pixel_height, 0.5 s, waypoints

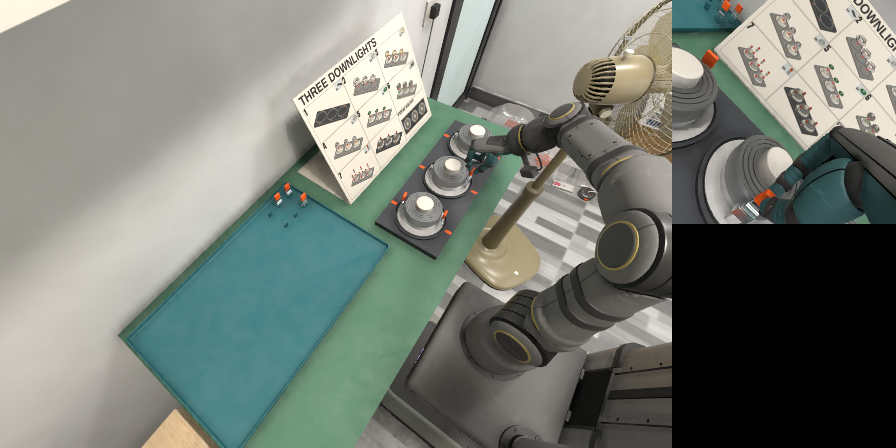R 302 595 497, -3 100 3, -78 -4 62, 0, tips 14 31 104, 14 45 105, 6 37 53. Base. Camera 688, -4 86 51, 100 5 0

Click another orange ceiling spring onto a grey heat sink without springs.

R472170086500500500501t502509497i501490497m500500500 B500500500
